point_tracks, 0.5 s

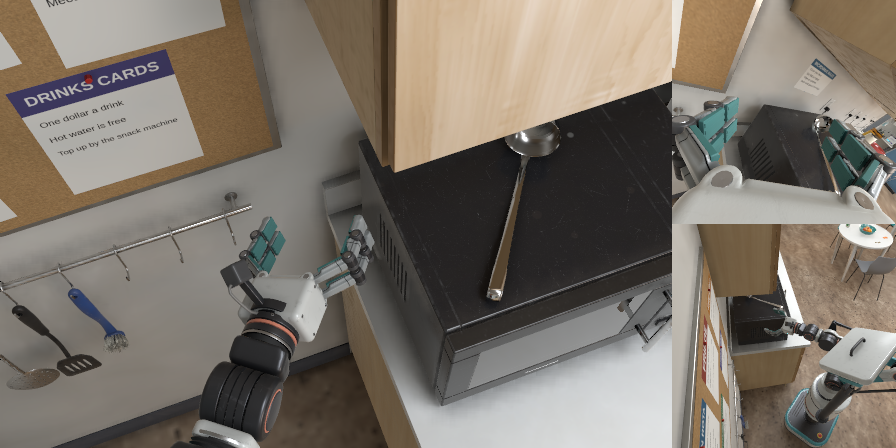R -23 5 910, 31 -73 60, 88 -1 -47, 120. Camera 2113, -6 -49 -87
0: (284.6, 301.7, 0.838)
1: (272.1, 227.6, 0.943)
2: (366.5, 226.7, 0.877)

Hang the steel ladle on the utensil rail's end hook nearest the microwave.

0: (285.3, 304.4, 0.845)
1: (272.8, 230.6, 0.950)
2: (366.6, 229.9, 0.884)
